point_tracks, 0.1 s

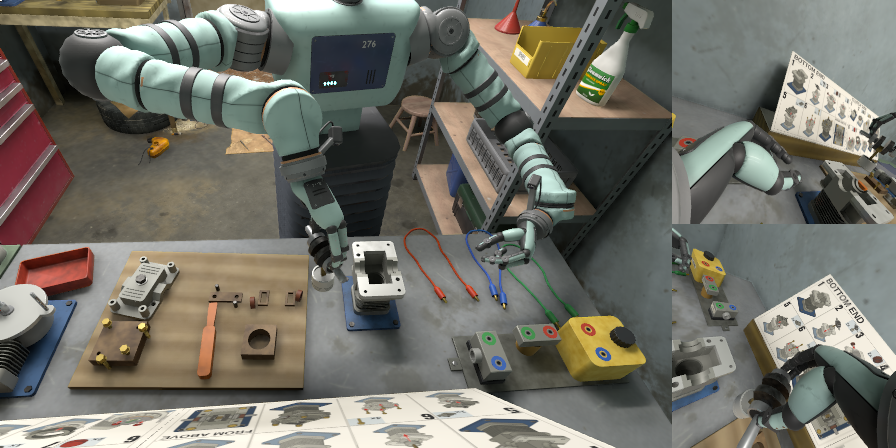R -16 32 571, -7 69 72, 49 65 -58, 56, tips 13 7 105, 17 75 105, 3 76 105. L 282 55 693, -98 20 8, -9 -72 68, 5, tips 13 -26 104, 13 -52 105, 5 -37 62. Base. Camera 678, 6 -69 -72
0: (328.8, 184.6, 0.485)
1: (313.4, 227.3, 0.594)
2: (336.6, 260.8, 0.549)
3: (0.013, 0.007, 0.105)
4: (0.017, 0.075, 0.105)
5: (0.003, 0.076, 0.105)
10: (548.8, 239.4, 0.684)
11: (481.5, 246.9, 0.702)
12: (486.5, 257.4, 0.685)
13: (0.013, -0.026, 0.104)
14: (0.013, -0.052, 0.105)
15: (0.005, -0.037, 0.062)
base: (0.000, 0.000, 0.000)

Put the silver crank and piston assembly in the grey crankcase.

0: (352.8, 173.6, 0.492)
1: (331.2, 223.5, 0.592)
2: (361.1, 243.7, 0.566)
3: (0.016, 0.048, 0.093)
4: (0.017, 0.048, 0.102)
5: (0.003, 0.060, 0.103)
10: (548.7, 239.3, 0.684)
11: (481.4, 246.7, 0.702)
12: (486.5, 257.3, 0.685)
